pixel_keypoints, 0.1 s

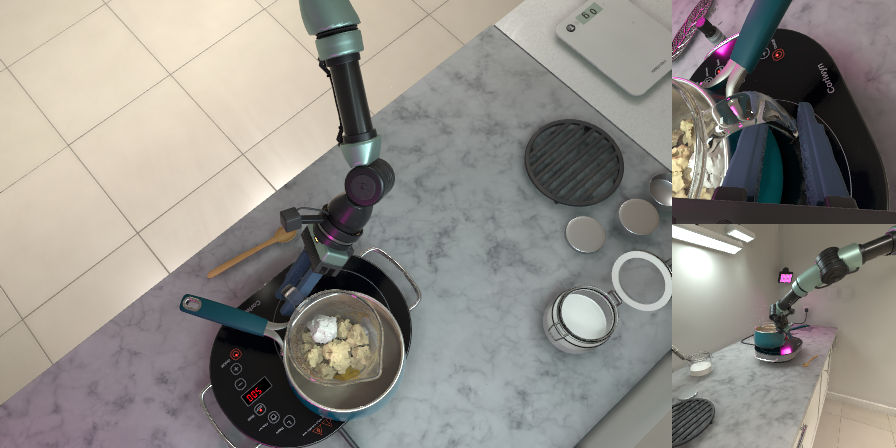R -78 118 990, -51 73 45, -28 -64 71, 24. Camera 1089, -4 -37 -93

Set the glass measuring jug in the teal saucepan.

R488529499453625500446599497
